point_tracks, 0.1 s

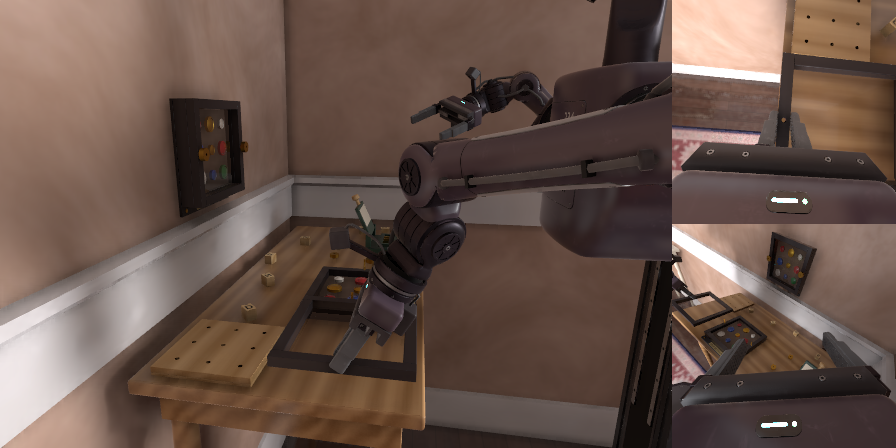R 235 -245 1101, -87 43 -24, -45 -51 73, 110. L 8 177 582, -49 81 31, 18 -25 95, 18. Base. Camera 383, 0 -97 -25
0: (466.4, 108.2, 1.129)
1: (444.8, 135.0, 1.053)
2: (413.3, 117.2, 1.148)
10: (388.7, 286.2, 0.544)
11: (343.5, 348.1, 0.600)
12: (338.7, 363.5, 0.564)
base: (0.000, 0.000, 0.000)

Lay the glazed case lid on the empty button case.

0: (466.5, 108.1, 1.129)
1: (445.0, 134.9, 1.053)
2: (413.4, 117.1, 1.148)
10: (389.2, 256.7, 0.566)
11: (344.5, 321.5, 0.614)
12: (342.1, 328.6, 0.595)
